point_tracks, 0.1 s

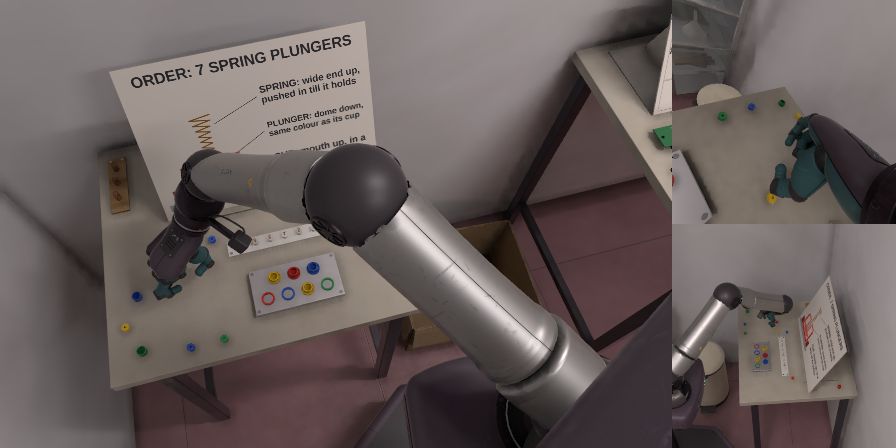R -257 102 931, 3 47 88, -74 60 -30, 18, tips 17 24 107, 17 70 108, 7 44 74, -10 40 66, -22 39 59. Base. Camera 898, -2 -47 -88
0: (168.1, 252.4, 0.825)
1: (197.6, 274.2, 0.936)
2: (180.0, 287.9, 0.925)
3: (0.017, 0.024, 0.107)
4: (0.017, 0.070, 0.108)
5: (0.007, 0.044, 0.074)
6: (-0.010, 0.040, 0.066)
7: (-0.022, 0.039, 0.059)
base: (0.000, 0.000, 0.000)

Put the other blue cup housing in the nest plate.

0: (123.7, 258.5, 0.822)
1: (158.4, 280.1, 0.934)
2: (139.7, 292.8, 0.923)
7: (-0.022, 0.039, 0.060)
